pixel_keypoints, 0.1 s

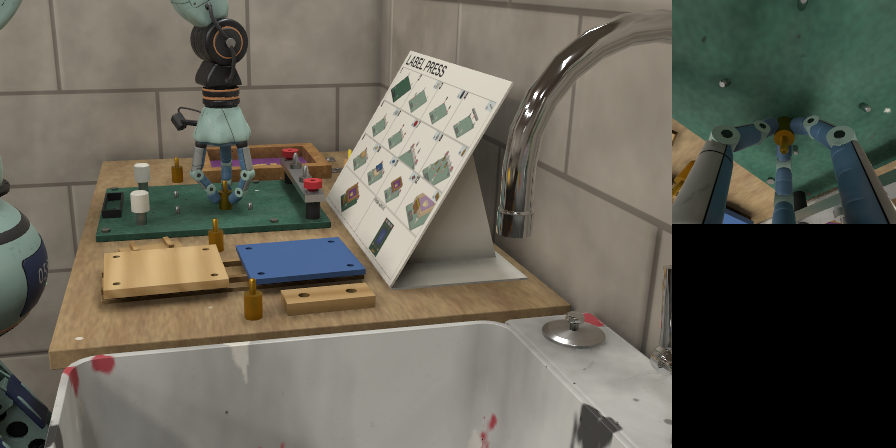R -187 -51 1316, -1 95 30, 85 -15 51, 17, tips 0 -16 147, 14 8 146, -15 9 146. Base. Camera 391, 1 -95 -30

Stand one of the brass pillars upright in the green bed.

R389335496385442499397439493t500507497i491494495m509495496
